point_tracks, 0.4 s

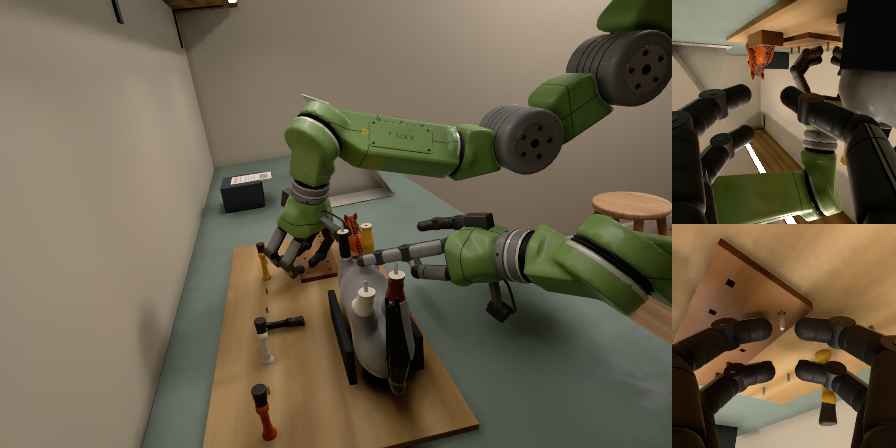R -67 73 709, -17 79 58, -64 36 -68, 15, tips 19 -15 131, 18 15 131, -18 16 131, -18 -15 131. L 112 32 573, -57 -2 82, -78 33 -53, 21, tips 18 4 145, 18 -33 147, -18 -33 146, -18 99 132. Base. Camera 359, -12 -92 -38
0: (305.7, 209.3, 0.639)
1: (304.2, 259.5, 0.721)
2: (290.7, 267.8, 0.698)
3: (0.019, -0.015, 0.131)
4: (0.018, 0.015, 0.131)
5: (-0.018, 0.016, 0.131)
6: (-0.018, -0.015, 0.131)
10: (484.7, 251.6, 0.474)
11: (402.1, 250.2, 0.562)
12: (421.3, 240.0, 0.584)
13: (0.018, 0.004, 0.145)
14: (0.018, -0.033, 0.147)
15: (-0.018, -0.033, 0.146)
16: (-0.018, 0.099, 0.132)
base: (0.000, 0.000, 0.000)

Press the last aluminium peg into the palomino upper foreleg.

0: (305.7, 209.9, 0.640)
1: (301.5, 261.7, 0.717)
2: (293.6, 266.5, 0.703)
3: (0.018, -0.007, 0.131)
4: (0.018, 0.007, 0.131)
5: (-0.018, 0.006, 0.131)
6: (-0.018, -0.007, 0.131)
10: (484.8, 251.6, 0.474)
11: (402.1, 250.2, 0.561)
12: (421.4, 239.9, 0.584)
13: (0.018, 0.005, 0.145)
15: (-0.018, -0.033, 0.147)
16: (-0.018, 0.104, 0.127)
